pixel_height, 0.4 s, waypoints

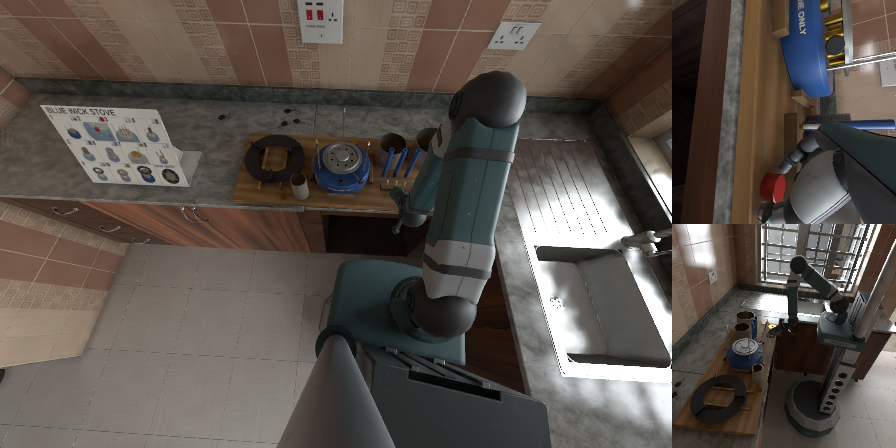R 271 789 437, 52 81 28, -51 3 86, 25, tips 15 19 125, 15 75 125, 6 44 74. Base. Head 12 67. Camera 831, 0 92 39, 100 0 0

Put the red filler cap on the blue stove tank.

R403199040500500500495t500506500i500496500m500500501 B500500500
